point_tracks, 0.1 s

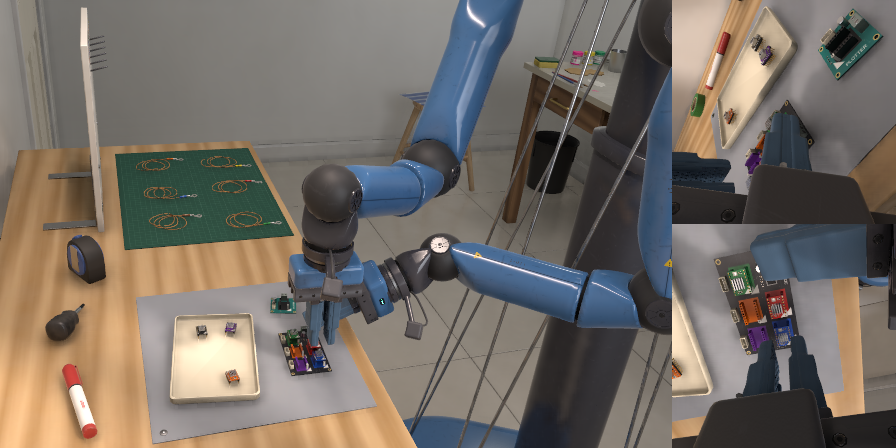R -21 157 999, -7 88 46, 96 -6 26, 13. L -35 147 1074, -90 43 -5, 23 57 79, 0. Camera 1461, 8 -88 -46
0: (325.6, 260.5, 0.943)
1: (308.8, 333.4, 0.994)
2: (331.3, 331.1, 1.003)
10: (381.9, 284.7, 1.080)
11: (313.7, 321.2, 1.082)
12: (310.4, 315.2, 1.066)

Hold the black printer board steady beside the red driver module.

0: (324.7, 260.7, 0.943)
1: (304.4, 334.0, 0.993)
2: (334.1, 330.9, 1.004)
10: (381.6, 287.3, 1.081)
11: (314.1, 324.7, 1.084)
12: (310.6, 318.9, 1.068)
